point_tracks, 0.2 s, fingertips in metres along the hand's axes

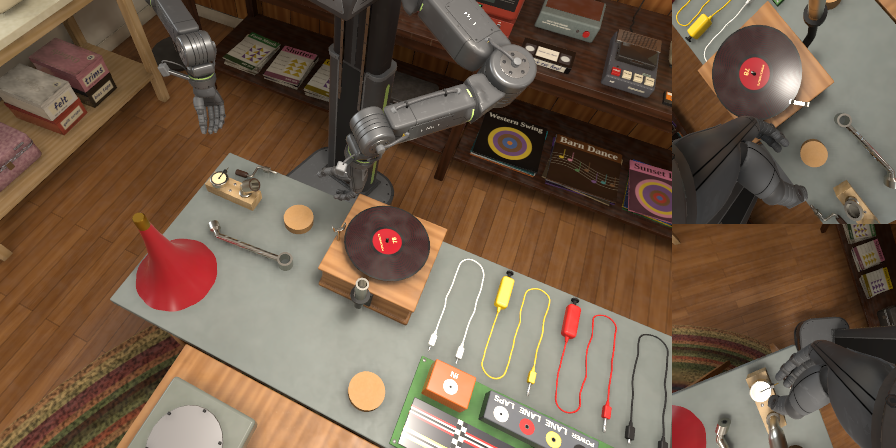R -338 -245 1094, -1 98 18, -3 -18 98, 19, tips 12 23 105, 18 55 106, 3 55 105, -10 55 102, -23 57 92. L -12 -89 948, -74 7 67, -57 -60 -56, 54, tips 13 -6 104, 20 -72 105, 5 -73 105, -8 -33 56, -18 -33 50. Base. Camera 989, 3 -52 -85
0: (201.9, 79.5, 1.072)
1: (201.9, 127.8, 1.075)
2: (206.0, 128.3, 1.113)
3 thumb: (0.012, 0.023, 0.105)
4 index: (0.018, 0.055, 0.106)
5 middle: (0.003, 0.055, 0.105)
6 ring: (-0.010, 0.055, 0.102)
7 little: (-0.023, 0.057, 0.092)
10: (372.3, 175.3, 0.868)
11: (319.9, 172.3, 0.928)
12: (338.9, 194.0, 0.969)
13 thumb: (0.013, -0.006, 0.104)
14 index: (0.020, -0.072, 0.105)
15 middle: (0.005, -0.073, 0.105)
16 ring: (-0.008, -0.033, 0.056)
17 little: (-0.018, -0.033, 0.050)
base: (0.000, 0.000, 0.000)

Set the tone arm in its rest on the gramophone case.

0: (201.9, 79.6, 1.072)
1: (201.9, 127.9, 1.075)
2: (206.0, 128.4, 1.113)
3 thumb: (0.012, 0.024, 0.105)
10: (360.0, 174.8, 0.844)
11: (309.1, 174.7, 0.911)
12: (330.5, 196.6, 0.948)
15 middle: (0.005, -0.074, 0.105)
16 ring: (-0.008, -0.034, 0.056)
